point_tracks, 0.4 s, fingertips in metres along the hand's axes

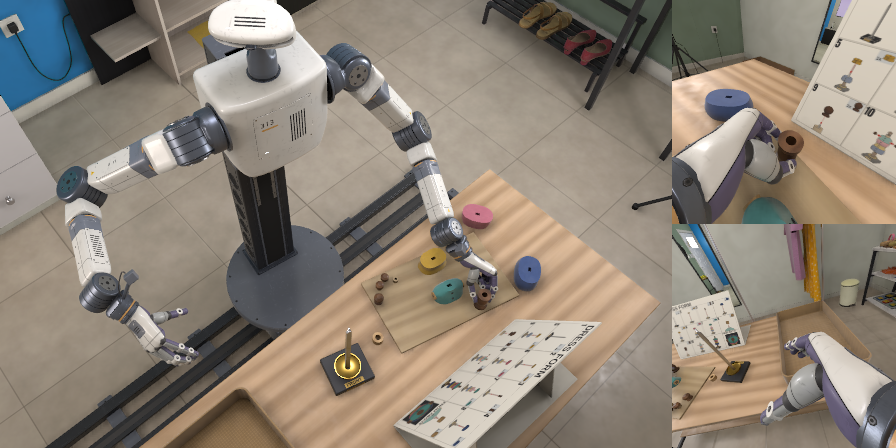R -352 260 1482, 73 15 67, 31 80 -52, 96, tips 15 -12 123, 21 106 124, 4 106 125, -13 107 122, -28 104 102. L 424 214 1799, 2 98 22, -100 3 -1, 12, tips 15 -27 124, 15 -65 126, 6 -44 69, -10 -40 61, -21 -39 55. Base. Camera 1673, 0 -54 -84
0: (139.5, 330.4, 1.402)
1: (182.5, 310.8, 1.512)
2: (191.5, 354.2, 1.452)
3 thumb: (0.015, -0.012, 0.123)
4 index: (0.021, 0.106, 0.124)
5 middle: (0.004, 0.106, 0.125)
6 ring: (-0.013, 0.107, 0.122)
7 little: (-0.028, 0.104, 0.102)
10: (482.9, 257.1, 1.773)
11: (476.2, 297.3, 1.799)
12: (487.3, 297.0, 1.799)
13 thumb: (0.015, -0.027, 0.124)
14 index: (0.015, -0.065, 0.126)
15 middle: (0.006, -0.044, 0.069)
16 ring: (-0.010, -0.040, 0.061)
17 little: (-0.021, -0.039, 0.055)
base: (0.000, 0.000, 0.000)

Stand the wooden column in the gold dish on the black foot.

0: (139.6, 330.5, 1.402)
1: (182.6, 310.9, 1.512)
2: (191.7, 354.3, 1.452)
10: (483.2, 256.4, 1.768)
11: (478.6, 296.6, 1.794)
12: (485.5, 296.4, 1.795)
13 thumb: (0.017, -0.050, 0.116)
14 index: (0.019, -0.041, 0.117)
15 middle: (0.006, -0.044, 0.065)
16 ring: (-0.010, -0.041, 0.057)
17 little: (-0.021, -0.040, 0.053)
